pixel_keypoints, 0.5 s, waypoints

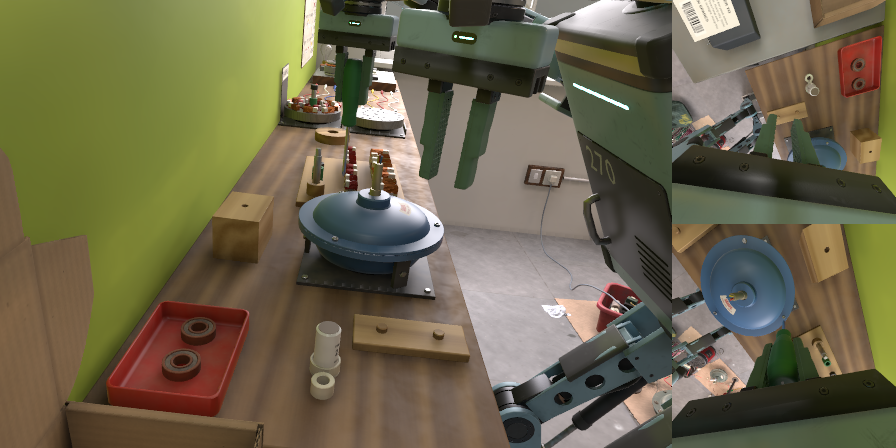R 25 -203 802, -9 91 41, -95 -20 23, 27. L 96 -48 436, -10 90 42, -83 -31 46, 22. Base. Camera 387, 9 -90 -42

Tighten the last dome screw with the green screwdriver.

R521185500518307515509308484 L641192499588406501633425500 B500500500
